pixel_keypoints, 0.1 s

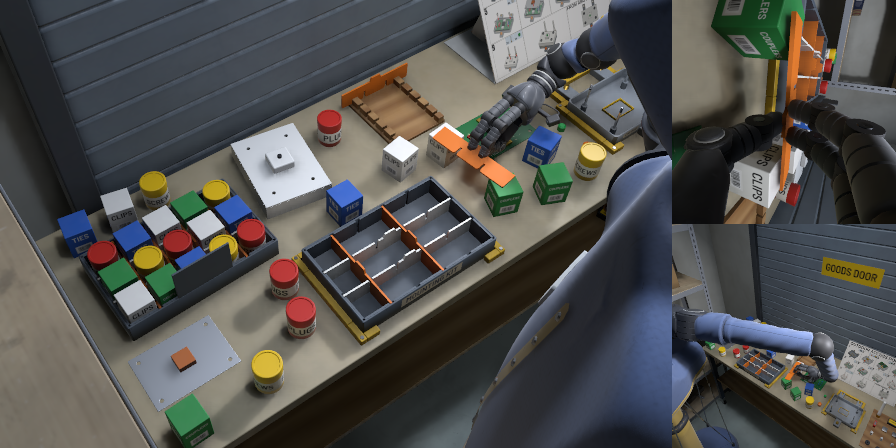R 309 -160 1627, -68 72 -9, -27 -37 -89, 0, tips 0 -9 176, 15 12 177, -15 12 177. Base. Camera 1268, 0 -61 -79

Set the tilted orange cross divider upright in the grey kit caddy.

R681325500644390502643382498t500528484i500477489m500477489 B500500500
